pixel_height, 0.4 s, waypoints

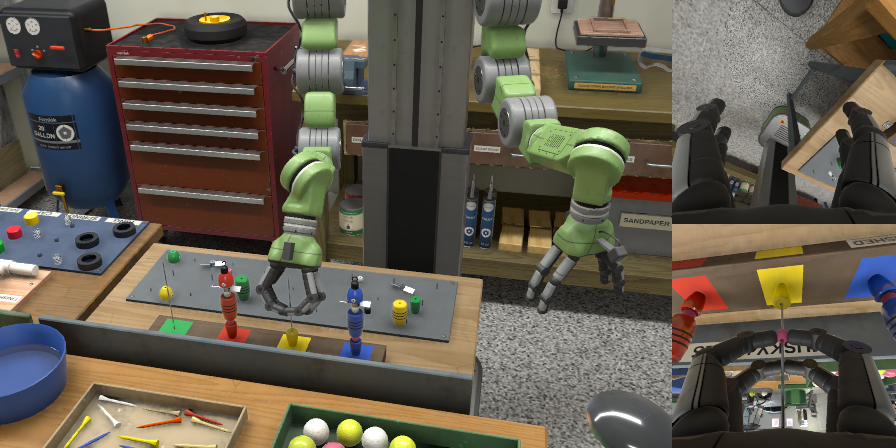R -107 768 1009, -16 85 -50, 95 0 -31, 7, tips 18 -13 131, 18 10 131, -18 6 129, -18 -6 129. L 393 709 986, 0 100 0, -95 1 -31, 126, tips 18 74 147, 18 -74 147, -18 -74 147, -18 74 147. Base. Camera 871, -1 50 87, 100 2 0

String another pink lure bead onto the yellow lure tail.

R287328075486500504493t500506497i500491495m500494497r500506497 L574291162 B500500500
